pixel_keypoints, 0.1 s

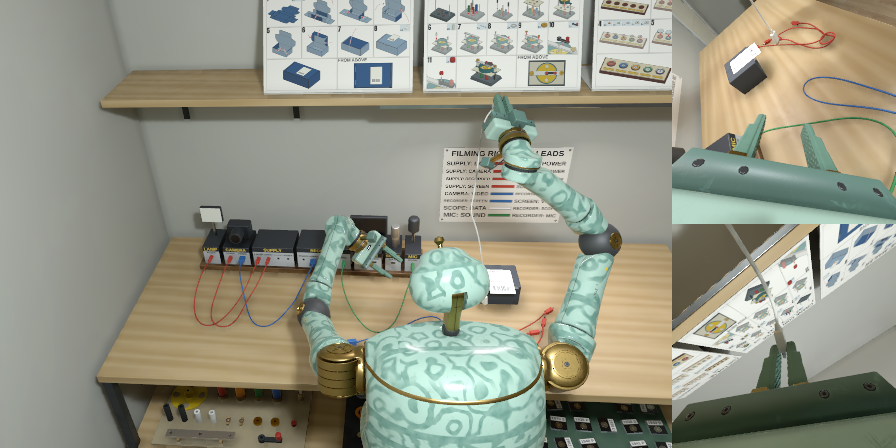R 395 -294 1369, -4 -81 59, -95 -15 -28, 10. L 177 133 1770, 79 58 20, -55 81 -18, 50. Base. Camera 1262, -4 -82 -57

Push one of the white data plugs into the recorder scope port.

R659358513662310510656303511 L530536502560577493568548502 B500500500
